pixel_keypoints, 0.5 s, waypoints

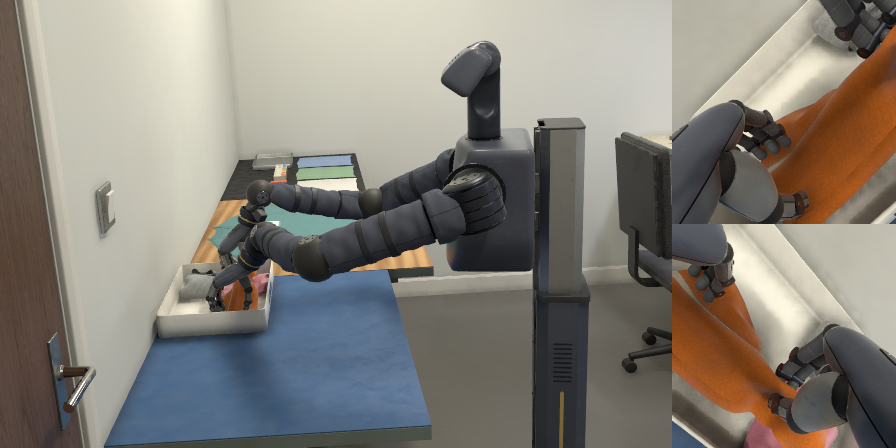R -250 134 2141, 22 92 33, -95 27 -13, 3, tips 15 37 124, 21 56 126, 4 54 125, -13 50 122, -27 51 110. L -254 206 2016, 5 94 33, 98 2 -22, 48, tips 15 -15 124, 21 -78 125, 4 -79 125, -12 -79 121, -27 -81 109. Base. Camera 748, -6 -96 -26

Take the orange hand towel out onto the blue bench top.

R393512500408573500402575500t502515495i499490497m500496498r501499500l500500500 L394565502412632502384629503t500499500i500500500m500501500r500499500l500500500 B500500500
